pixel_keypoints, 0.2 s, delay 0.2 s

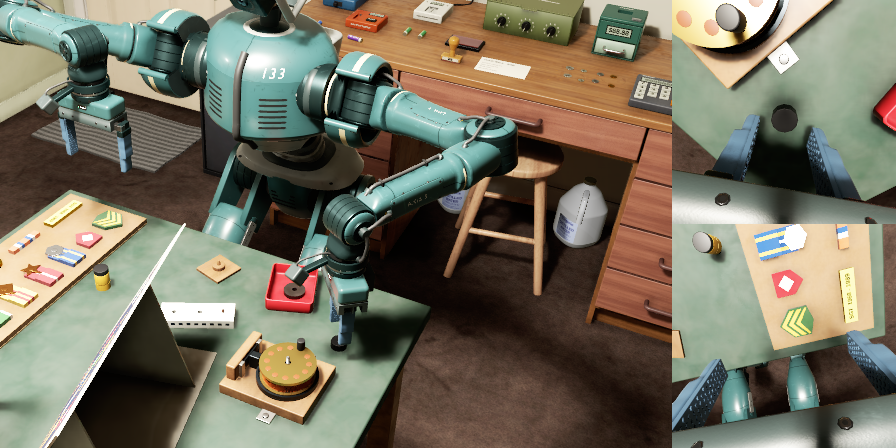R -426 -123 1439, -5 82 57, -90 -28 33, 110. L 7 165 1297, -6 82 57, -25 -56 79, 45. Base. Camera 1707, 5 -82 -57

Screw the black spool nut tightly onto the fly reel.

L508572506 B500500500
